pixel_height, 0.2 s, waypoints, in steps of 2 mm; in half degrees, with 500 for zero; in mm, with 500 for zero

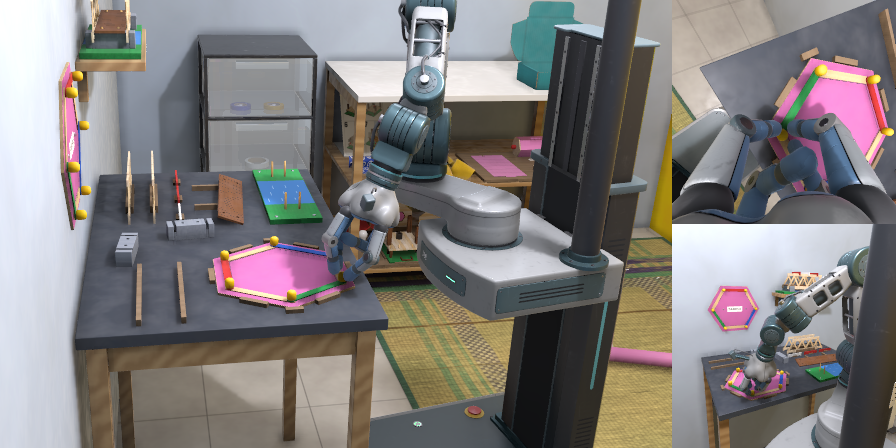R 41 626 1341, -35 92 -18, -53 -3 85, 19, tips 0 -18 158, 20 0 157, 0 20 158, 24 0 98. Camera 1442, 2 38 93, 100 -4 0

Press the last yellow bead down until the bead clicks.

R347263410499500500500t500500500i500500500m500500500r500500500
